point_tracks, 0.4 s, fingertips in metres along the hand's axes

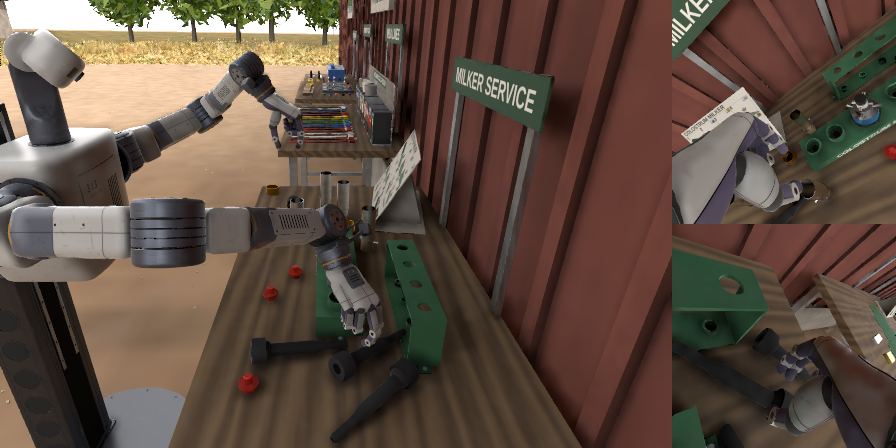R 45 213 836, -6 92 39, 66 33 -68, 41, tips 15 19 124, 24 75 126, 6 75 125, -10 40 66, -21 39 60. L -133 -225 1175, -1 90 43, -100 0 -2, 24, tips 15 -20 124, 15 -74 126, 6 -43 74, -10 -41 66, -21 -39 60. Base. Camera 641, 1 -90 -43
0: (362.4, 277.5, 0.790)
1: (347.2, 322.3, 0.857)
2: (368.3, 337.5, 0.816)
3 thumb: (0.015, 0.019, 0.124)
4 index: (0.024, 0.075, 0.126)
5 middle: (0.006, 0.075, 0.125)
6 ring: (-0.010, 0.040, 0.066)
7 little: (-0.021, 0.039, 0.060)
10: (285.9, 98.8, 1.124)
11: (279.7, 142.8, 1.175)
12: (295.3, 142.9, 1.175)
13 thumb: (0.015, -0.020, 0.124)
14 index: (0.015, -0.074, 0.126)
15 middle: (0.006, -0.043, 0.074)
16 ring: (-0.010, -0.041, 0.066)
17 little: (-0.021, -0.039, 0.060)
base: (0.000, 0.000, 0.000)

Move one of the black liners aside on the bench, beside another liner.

0: (364.2, 286.2, 0.794)
1: (347.8, 330.7, 0.859)
2: (369.0, 346.3, 0.818)
5 middle: (0.006, 0.074, 0.126)
6 ring: (-0.010, 0.041, 0.066)
7 little: (-0.020, 0.039, 0.060)
10: (286.0, 98.9, 1.124)
11: (279.7, 142.9, 1.175)
12: (295.3, 143.0, 1.176)
13 thumb: (0.016, -0.020, 0.124)
14 index: (0.015, -0.073, 0.126)
15 middle: (0.006, -0.043, 0.075)
